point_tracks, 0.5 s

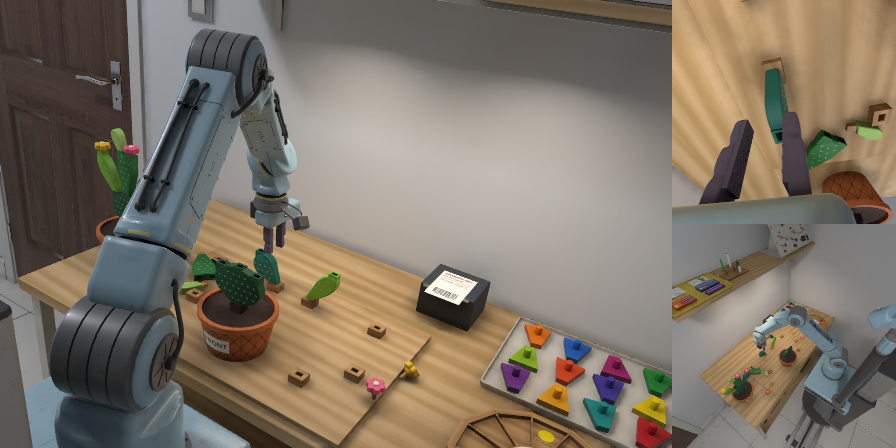R -137 47 1206, -6 92 39, -53 30 -79, 28. Camera 1439, 10 -90 -42
0: (270.5, 191.6, 1.158)
1: (276.4, 241.7, 1.225)
2: (262.1, 249.4, 1.187)

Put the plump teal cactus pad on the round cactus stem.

0: (270.0, 213.4, 1.177)
1: (276.1, 261.8, 1.242)
2: (262.1, 270.0, 1.204)
